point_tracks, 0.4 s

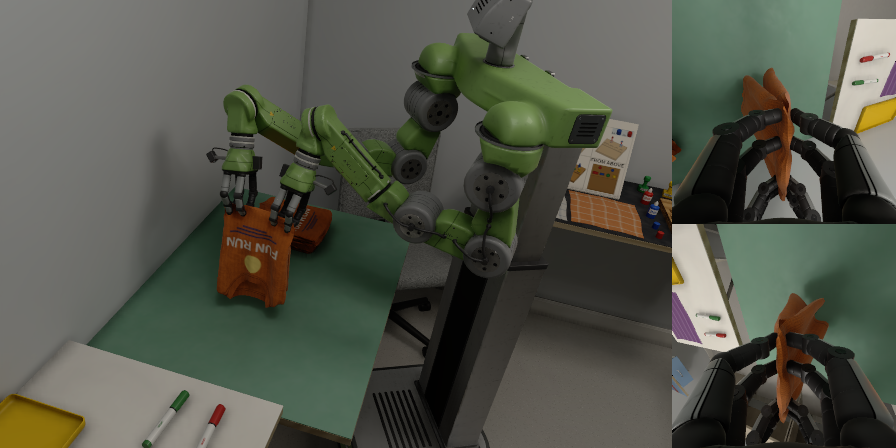R -238 -34 1330, -8 98 16, 28 -14 95, 2, tips 18 -10 145, 18 8 144, -18 8 144, -18 -11 145. L -126 -1 1301, -36 90 24, -28 14 -95, 4, tips 18 12 145, 18 -8 143, -18 -8 144, -18 10 145. Base. Camera 1001, 10 -83 -54
0: (240.0, 159.6, 1.310)
1: (235.3, 209.4, 1.320)
2: (239.4, 208.4, 1.341)
3: (0.018, -0.010, 0.145)
4: (0.018, 0.008, 0.144)
5: (-0.018, 0.008, 0.144)
6: (-0.018, -0.011, 0.145)
10: (299.6, 176.3, 1.272)
11: (280.5, 223.5, 1.290)
12: (284.2, 222.0, 1.313)
13: (0.018, 0.012, 0.145)
14: (0.018, -0.008, 0.143)
15: (-0.018, -0.008, 0.144)
16: (-0.018, 0.010, 0.145)
base: (0.000, 0.000, 0.000)

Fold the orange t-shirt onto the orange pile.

0: (244.4, 151.0, 1.328)
1: (237.1, 199.9, 1.335)
2: (241.3, 199.5, 1.353)
3: (0.019, 0.017, 0.129)
4: (0.018, -0.028, 0.118)
5: (-0.018, -0.029, 0.118)
6: (-0.018, 0.028, 0.119)
10: (301.2, 169.2, 1.280)
11: (280.0, 215.1, 1.297)
12: (283.6, 214.6, 1.316)
13: (0.018, -0.016, 0.129)
14: (0.018, 0.027, 0.119)
15: (-0.018, 0.028, 0.118)
16: (-0.018, -0.029, 0.118)
